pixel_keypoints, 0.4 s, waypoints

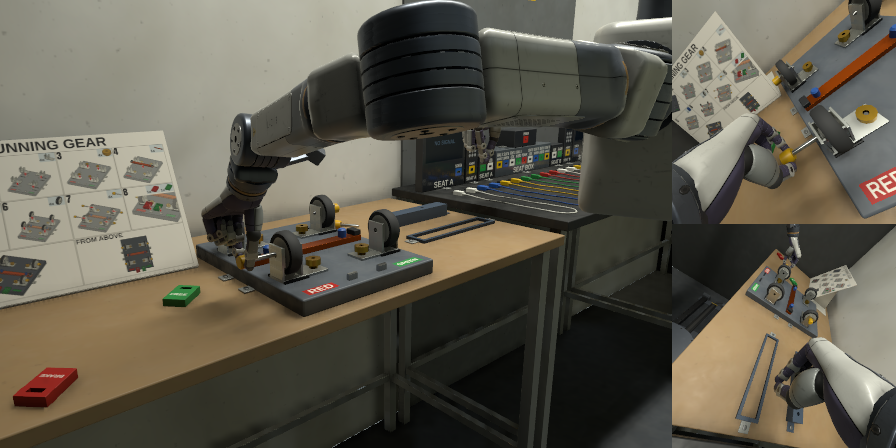R 356 -158 1255, 2 97 25, -88 14 -46, 0, tips 14 38 124, 19 49 125, 6 44 69, -10 41 61, -22 40 55. L -148 57 828, 2 97 24, 61 18 -77, 7, tips 16 -31 124, 17 -62 126, 7 -45 62, -10 -42 56, -22 -42 51. Base. Camera 1164, -2 -97 -25

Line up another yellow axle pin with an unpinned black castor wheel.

R647326500t500503499i500502500m500500500r501500500l501499500 L408440506415551509409547503t502482494i502518493m500500500r500501500l500500500 B500500500
